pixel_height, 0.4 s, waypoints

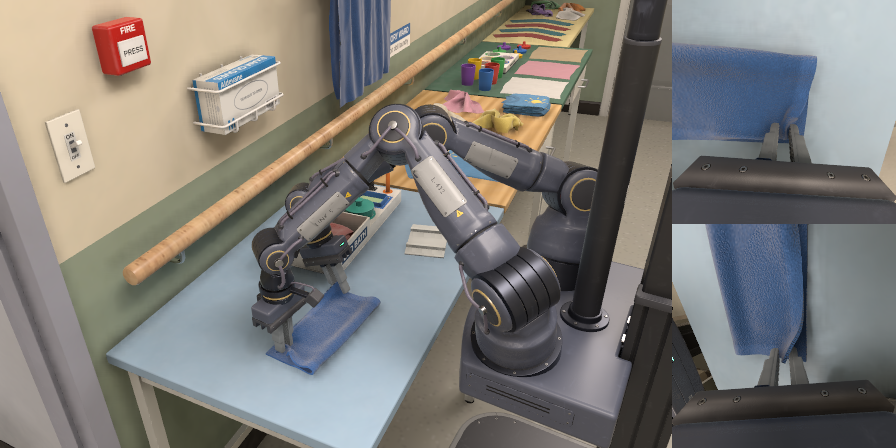R -24 806 1095, 34 91 -22, -77 41 49, 13. L -143 808 917, 0 100 0, -58 0 -82, 14. Base. Camera 830, -2 50 86, 100 4 0

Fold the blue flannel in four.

R339286025500500500510 L281343020500499500503
